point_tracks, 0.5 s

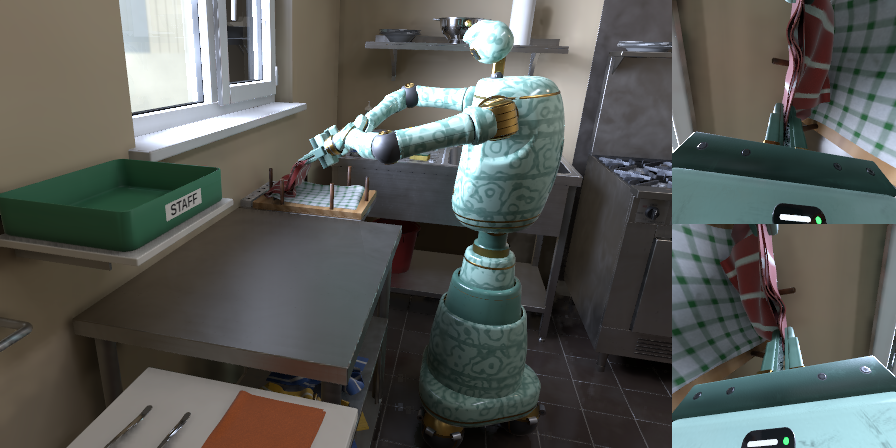R -82 -267 1828, -87 44 22, -48 -84 -26, 5. L -117 -222 1718, -80 34 49, 44 89 10, 4. Base. Camera 1413, 3 -94 -34
0: (341.0, 137.5, 1.802)
1: (314.9, 155.5, 1.831)
2: (311.7, 149.8, 1.825)
10: (329.0, 146.7, 1.658)
11: (303.6, 163.8, 1.719)
12: (300.6, 157.6, 1.716)
base: (0.000, 0.000, 0.000)

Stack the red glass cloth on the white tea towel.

0: (352.6, 146.6, 1.802)
1: (326.3, 164.2, 1.832)
2: (323.6, 159.6, 1.826)
10: (340.8, 156.3, 1.658)
11: (315.2, 173.0, 1.719)
12: (312.6, 167.8, 1.717)
